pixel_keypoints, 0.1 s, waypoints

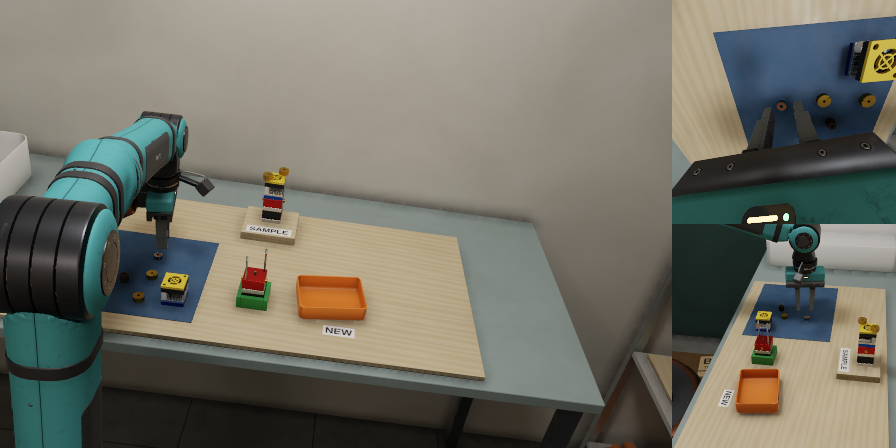R -345 27 1302, -13 84 53, 11 55 -83, 28. Camera 1652, 13 -84 -53

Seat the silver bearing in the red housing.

R322454513324520512321540513
